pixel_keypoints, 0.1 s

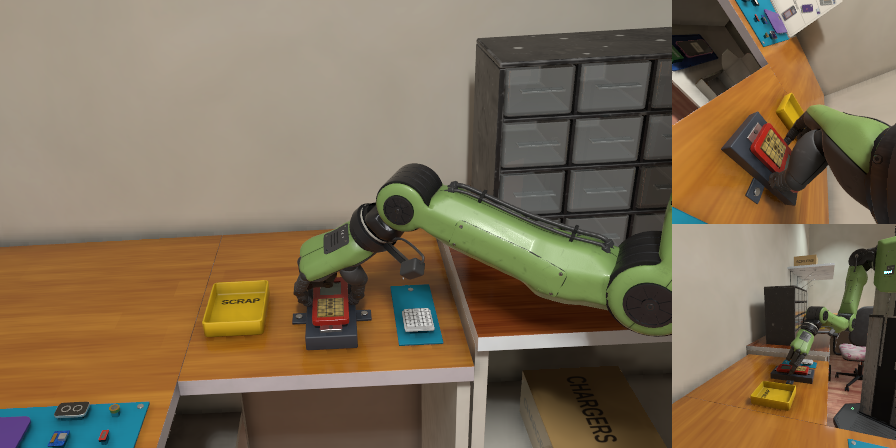R -8 106 969, 3 63 78, -100 4 1, 31, tips 15 15 124, 15 79 126, 6 44 72, -10 40 64. Base. Camera 560, -6 -89 -44

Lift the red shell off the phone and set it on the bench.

R490534500506609500481610500t504541486i505458485m500500497r500500497 B500500500
